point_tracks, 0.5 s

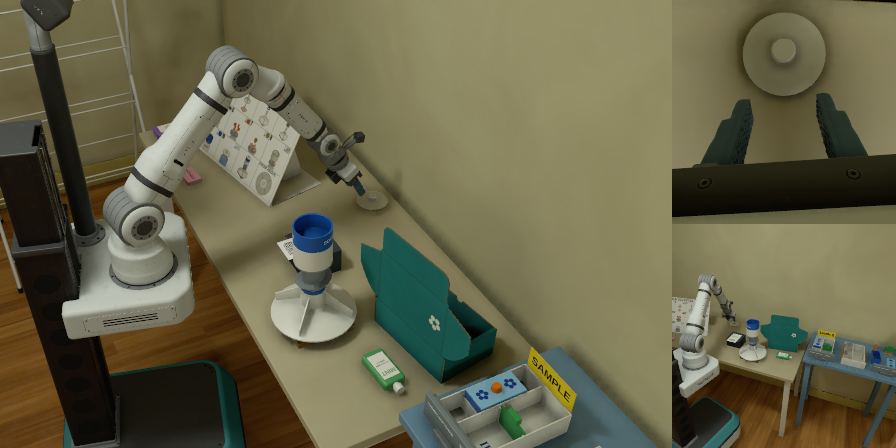R 53 -107 2252, 39 51 77, 58 51 -63, 50. Base. Camera 1409, 1 -78 -62
0: (337.4, 161.3, 2.160)
1: (346.4, 179.4, 2.274)
2: (361.1, 191.2, 2.231)
base: (0.000, 0.000, 0.000)

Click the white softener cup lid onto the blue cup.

0: (350.3, 163.9, 2.194)
1: (358.5, 181.6, 2.308)
2: (373.1, 193.3, 2.265)
